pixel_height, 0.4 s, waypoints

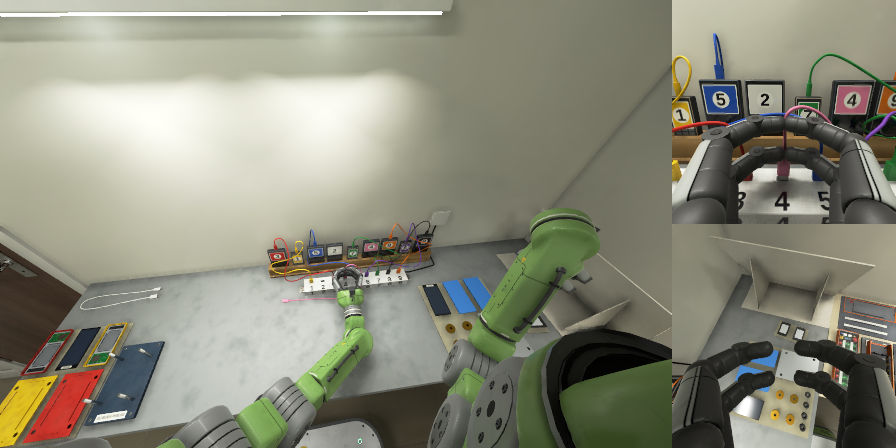R 535 474 328, 59 77 26, 40 0 -91, 20, tips 18 -18 131, 18 18 131, -18 18 131, -18 -18 131. L 35 717 495, -12 -8 99, 99 2 13, 0, tips 19 6 131, 18 -6 131, -18 -6 131, -18 8 131. Base. Camera 805, 0 69 72, 100 0 0

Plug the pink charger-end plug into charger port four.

R547268331500500500501t500500500i500500500m500500500r500500500 L344272071499500500500t500476479i500533467m500533467r500467468 B500500500
